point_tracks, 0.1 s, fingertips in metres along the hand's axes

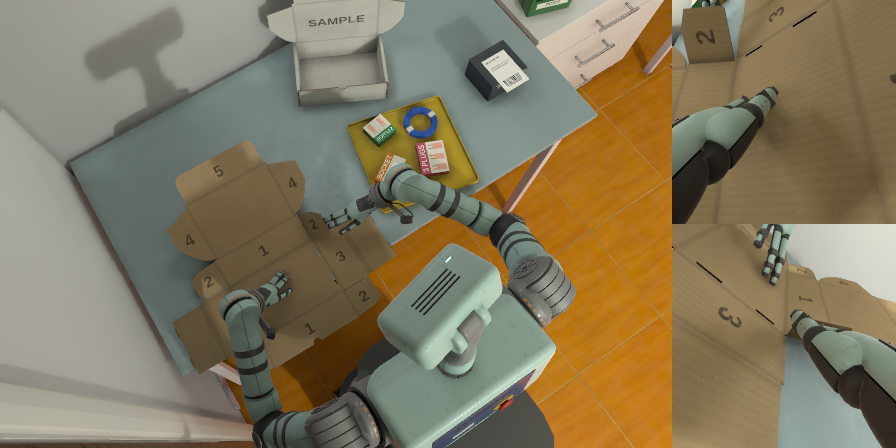R 47 -5 1550, -13 37 92, -96 17 -20, 25, tips 47 87 62, 22 120 83, 4 129 86. L -167 205 1492, -6 49 87, -42 77 -47, 25, tips 46 -87 63, 23 -120 81, 3 -129 85. Base. Camera 2256, -2 -34 -94
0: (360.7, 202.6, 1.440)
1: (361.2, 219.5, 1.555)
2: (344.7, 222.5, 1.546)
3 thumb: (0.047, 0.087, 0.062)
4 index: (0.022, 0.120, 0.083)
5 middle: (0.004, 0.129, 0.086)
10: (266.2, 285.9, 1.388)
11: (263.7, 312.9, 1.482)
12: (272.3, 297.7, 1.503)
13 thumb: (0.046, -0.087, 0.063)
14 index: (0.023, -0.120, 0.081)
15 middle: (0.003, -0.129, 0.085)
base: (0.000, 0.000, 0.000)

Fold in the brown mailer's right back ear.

0: (352.8, 209.8, 1.414)
1: (358.3, 226.3, 1.528)
2: (340.9, 228.8, 1.524)
3 thumb: (0.047, 0.087, 0.063)
4 index: (0.023, 0.120, 0.082)
10: (266.7, 285.5, 1.401)
11: (264.4, 312.6, 1.492)
12: (270.2, 302.8, 1.508)
14 index: (0.023, -0.121, 0.081)
15 middle: (0.003, -0.099, 0.107)
